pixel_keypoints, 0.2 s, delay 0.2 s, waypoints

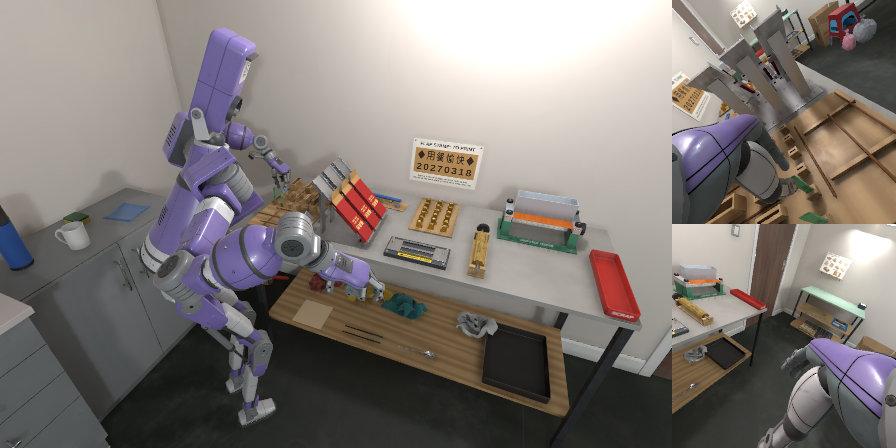R 38 150 804, 6 68 73, 99 7 -15, 88, tips 15 -5 124, 24 98 126, 6 98 125, -10 40 66. L -259 -179 1701, -1 84 54, -92 -22 33, 5, tips 15 -33 124, 15 -62 126, 7 -43 74, -10 -40 66. Base. Camera 881, -1 -84 -54

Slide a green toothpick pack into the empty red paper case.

R514550499491594500542602499t500500500i500501500m500500500r500500500 L443413507445448505446448508t500492500i502511499m500500499r500500499 B500500500
